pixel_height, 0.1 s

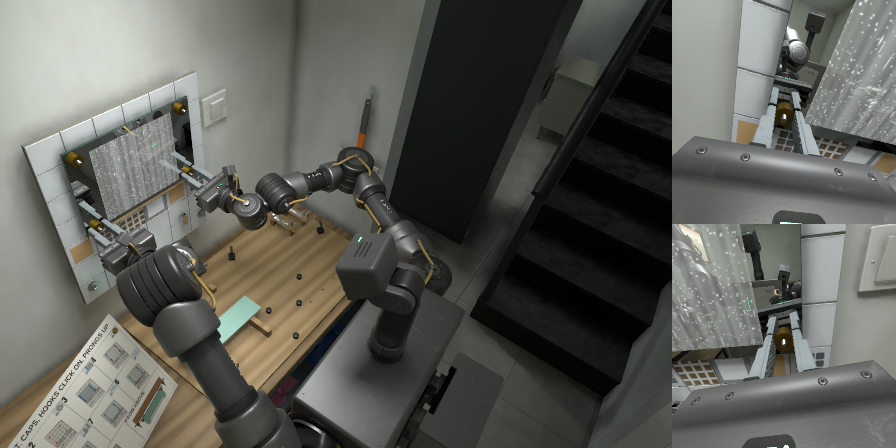R -278 853 1006, -81 0 58, 58 -14 80, 25. L -434 854 785, -81 0 58, 58 -5 81, 24. Base. Camera 1315, 8 70 71, 99 -12 0

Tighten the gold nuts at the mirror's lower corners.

R190173461500500500490 L100229460500500500491 B500500500
